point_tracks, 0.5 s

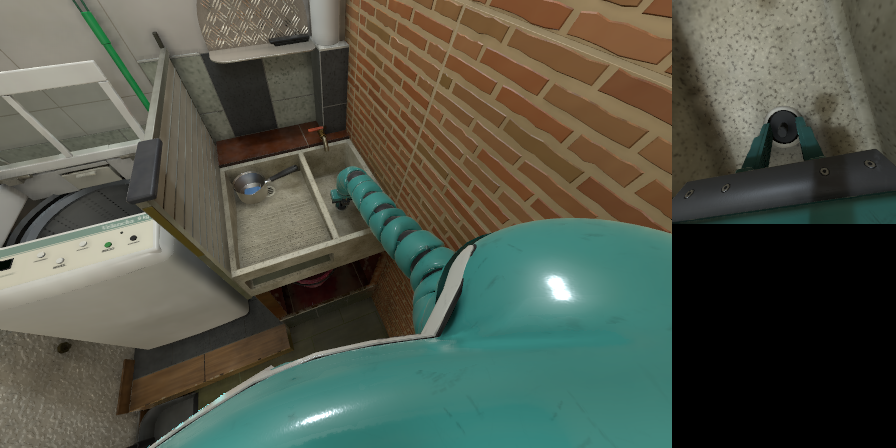R 27 -97 1069, -7 32 94, 97 -19 14, 33. Camera 849, 0 -56 -83
0: (343.3, 191.2, 0.956)
1: (335.3, 203.7, 1.065)
2: (346.0, 201.7, 1.073)

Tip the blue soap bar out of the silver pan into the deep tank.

0: (342.8, 187.8, 0.935)
1: (333.8, 200.9, 1.044)
2: (346.6, 198.6, 1.053)
